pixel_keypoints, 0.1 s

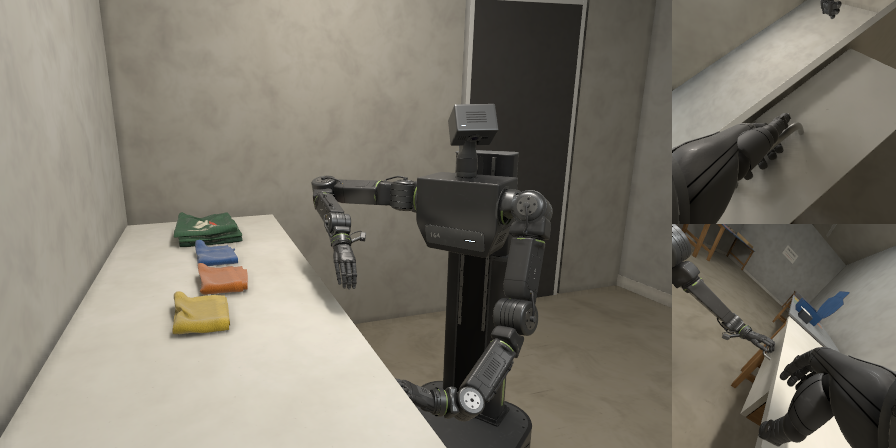R 42 176 1383, 5 100 3, 15 3 -99, 53, tips 13 7 105, 18 72 105, 3 73 105, -10 73 102, -24 75 92. L 115 437 1125, -88 48 4, 48 84 25, 0, tips 54 -80 67, 20 -68 88, 4 -71 94, -11 -66 89, -27 -58 76. Base. Camera 1372, -2 -97 -24

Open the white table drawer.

R511527500511584503515589497t500500500i500500500m500500500r500500500l500500500 L589734500548773500544765500i500499501m500500500r500500500l500500500 B500500500
